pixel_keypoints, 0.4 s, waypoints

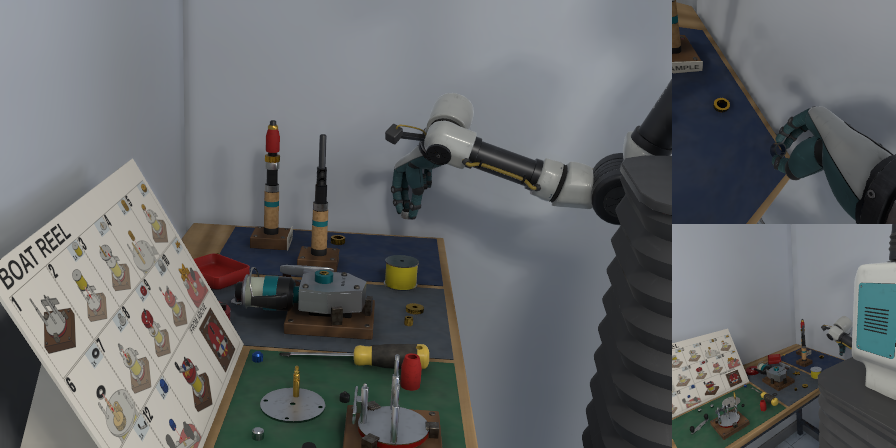R 139 -29 1611, -4 95 31, -39 -30 87, 18, tips 15 29 124, 23 63 125, 6 62 126, -10 43 56, -22 42 51. Base. Camera 1334, 4 -95 -31

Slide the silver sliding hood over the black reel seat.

R547283452548382458539379448t500511497i499495499m500494498r500500500l500500500 B500500500
